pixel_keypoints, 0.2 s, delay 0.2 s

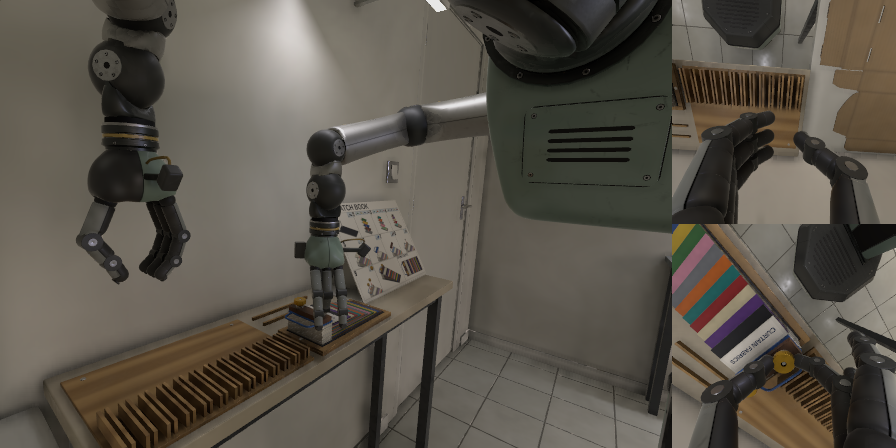R -30 166 679, -5 99 13, 28 14 -95, 19, tips 0 -19 144, 23 78 145, 0 17 146, -23 79 145. L -254 55 427, -4 99 14, -63 9 -77, 21, tips 0 20 144, 23 -19 147, 0 -19 147, -23 -18 146. Base. Camera 1166, 5 -99 -14

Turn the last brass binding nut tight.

R487534498487617488481622511t500523489i500500500m500468482r500501500 L298421500282567496321557504t500500500i500500500m500500500r500500500 B500500500
